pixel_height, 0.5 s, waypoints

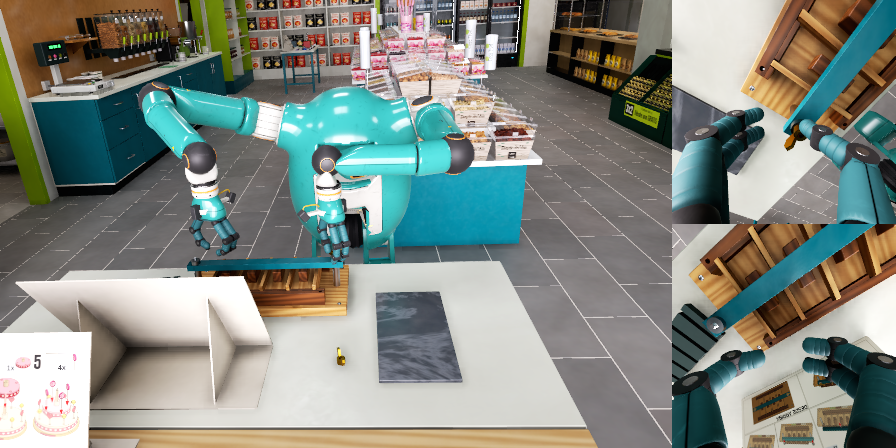R -321 532 1080, 0 100 0, 84 0 -54, 36, tips 0 -27 130, 12 26 131, -12 26 130. L -39 562 1104, -1 100 0, -46 0 89, 38, tips 0 26 144, 12 -30 146, -12 -30 146. Base. Camera 696, -2 40 91, 100 5 0

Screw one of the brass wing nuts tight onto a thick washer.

R214250164500500500501t500499500i500499500m500500500 L331251132500501500509t500509503i500499500m500501500 B500500500
